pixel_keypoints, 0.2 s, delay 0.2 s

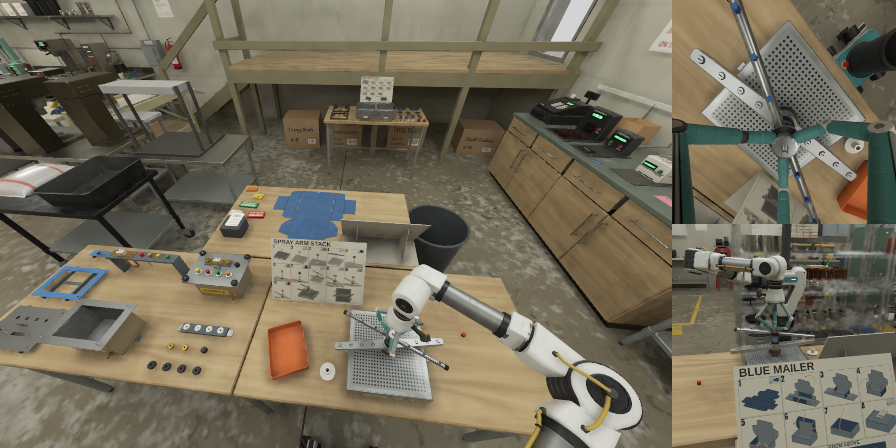R 194 398 781, 0 73 69, -98 14 -14, 24, tips 0 -17 166, 16 10 166, -17 9 166. Base. Camera 981, -1 -73 -68

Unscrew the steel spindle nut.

R561647499556664506552675491t500516491i481485487m523492487 B500500500
